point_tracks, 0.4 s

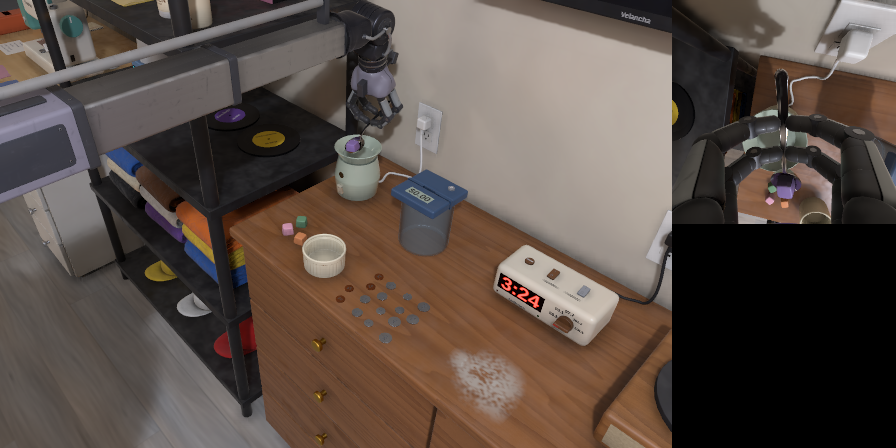R 89 -238 1267, 8 63 77, 82 40 -41, 4, tips 18 -10 130, 18 10 130, -18 8 130, -18 -10 131. Camera 782, 0 -78 -62
0: (372.2, 75.8, 1.174)
1: (369.2, 117.8, 1.272)
2: (378.1, 121.1, 1.262)
3: (0.018, -0.010, 0.130)
4: (0.018, 0.010, 0.130)
5: (-0.018, 0.008, 0.130)
6: (-0.018, -0.010, 0.131)

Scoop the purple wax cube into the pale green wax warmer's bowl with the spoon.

0: (371.3, 67.2, 1.177)
1: (372.2, 99.1, 1.289)
2: (379.8, 101.9, 1.282)
3: (0.018, -0.007, 0.129)
4: (0.018, 0.004, 0.127)
5: (-0.018, 0.006, 0.129)
6: (-0.018, -0.004, 0.127)
